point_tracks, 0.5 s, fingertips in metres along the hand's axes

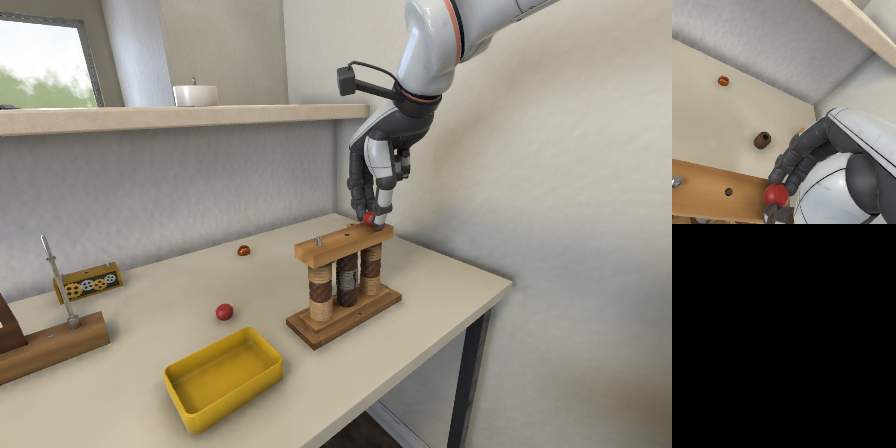R 64 -19 554, 2 93 36, -32 -33 89, 20, tips 21 45 176, 33 87 178, 9 86 177, -14 60 80, -31 59 72. Base. Camera 360, -1 -93 -36
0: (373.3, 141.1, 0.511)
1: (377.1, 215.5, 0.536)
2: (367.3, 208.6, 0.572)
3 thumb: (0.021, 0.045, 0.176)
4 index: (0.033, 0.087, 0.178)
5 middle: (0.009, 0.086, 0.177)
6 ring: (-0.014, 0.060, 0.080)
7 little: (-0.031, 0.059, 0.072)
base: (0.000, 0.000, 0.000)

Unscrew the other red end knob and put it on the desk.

0: (374.2, 139.5, 0.511)
1: (377.7, 212.0, 0.546)
2: (365.9, 208.8, 0.562)
3 thumb: (0.022, 0.060, 0.172)
4 index: (0.032, 0.079, 0.175)
5 middle: (0.009, 0.078, 0.174)
6 ring: (-0.014, 0.062, 0.079)
